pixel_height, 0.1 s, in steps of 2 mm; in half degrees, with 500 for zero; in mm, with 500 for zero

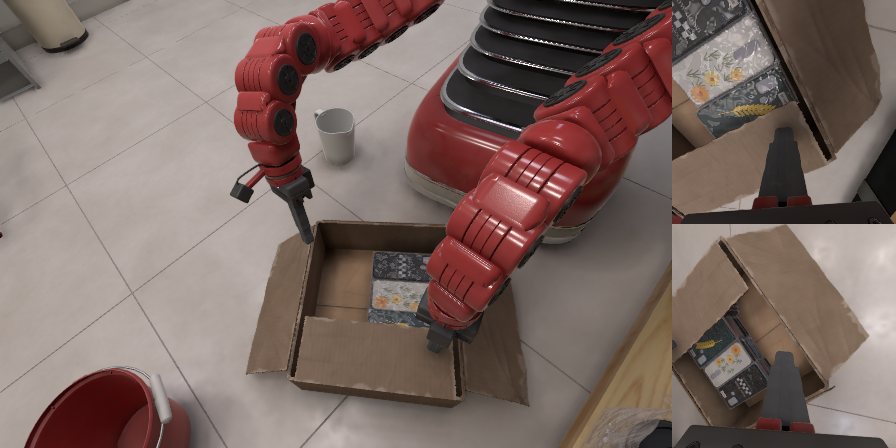R -119 534 341, 10 95 -29, -62 29 73, 0. L 98 595 148, -6 99 -10, 87 0 -50, 0. Camera 730, -10 82 56, 99 12 0

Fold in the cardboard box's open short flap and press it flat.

R305215086499508485500 L433345063500500501500
